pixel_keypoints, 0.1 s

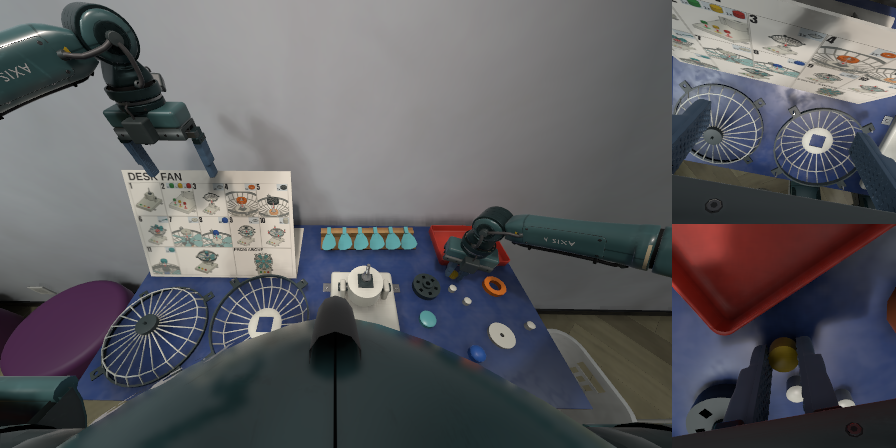R 335 140 633, 0 67 74, 93 28 -24, 21. L -310 -109 450, -1 68 74, 100 1 0, 110. Base. Head 0 48. Camera 1388, 0 -67 -74

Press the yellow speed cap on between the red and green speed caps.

R638529438613567444621571451 L309323499 B500500500
